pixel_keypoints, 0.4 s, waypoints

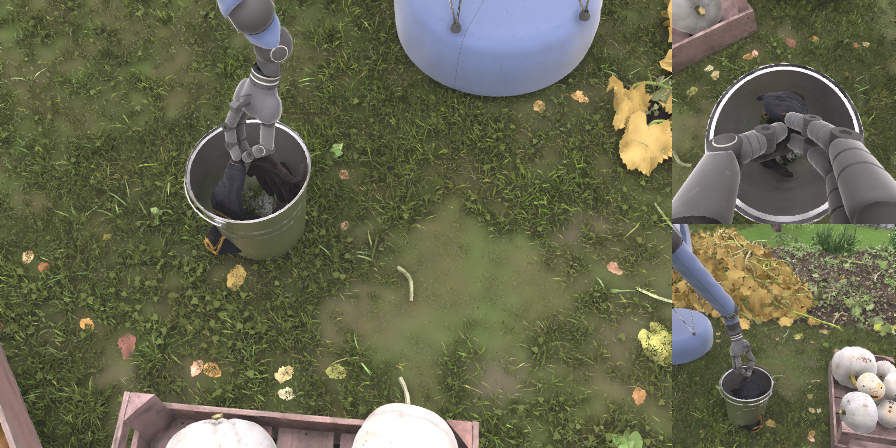R -193 -152 1658, -27 75 61, -73 -57 38, 0, tips 0 -7 174, 15 10 177, -15 14 177. Camera 1680, -6 -48 -87

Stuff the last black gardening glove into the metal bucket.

R421384556419448560411438561t500516492i500485494m500487495
